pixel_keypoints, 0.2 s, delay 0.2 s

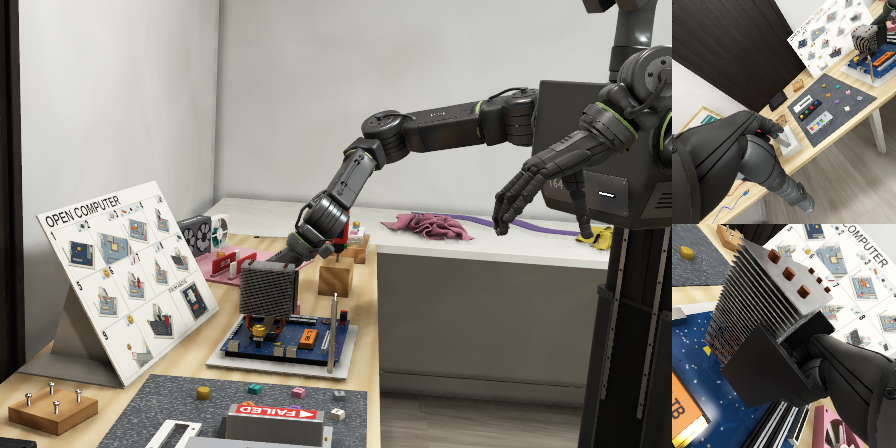R -124 159 1437, -7 98 20, -98 -4 -17, 4, tips 5 28 104, 15 53 105, 6 37 58, -9 34 52, -19 34 47. L 240 4 866, -7 98 20, 100 7 -2, 81, tips 13 10 103, 18 -89 104, 3 -90 105, -11 -90 102, -24 -88 86. Base. Camera 513, 6 -98 -20

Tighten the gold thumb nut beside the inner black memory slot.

R438531499444622500426622498t508493500i497507500m500500500r500500500l500500500 L719349499749509499663499499 B500500500
